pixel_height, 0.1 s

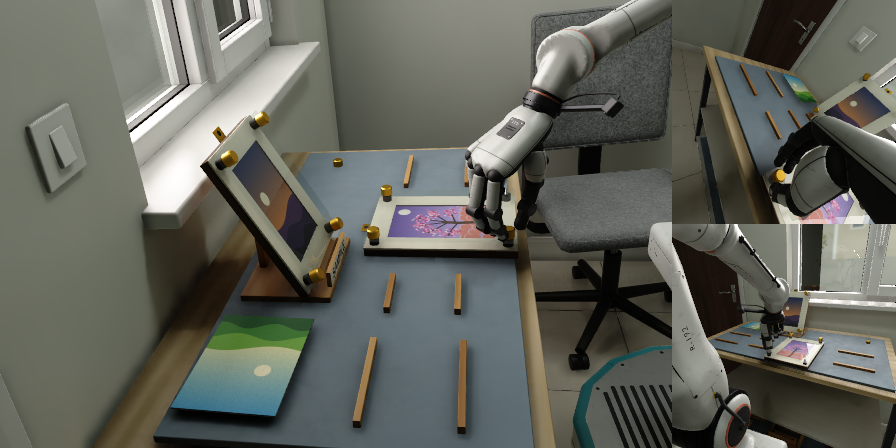R 240 559 1004, 1 100 1, -90 1 -44, 25, tips 22 43 177, 34 90 178, 9 90 178, -14 57 94, -30 55 85. Base. Camera 632, -5 47 88, 99 10 0

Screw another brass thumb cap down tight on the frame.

R508223073499474499501t500500500i500500500m500499500l500500500 B500500500
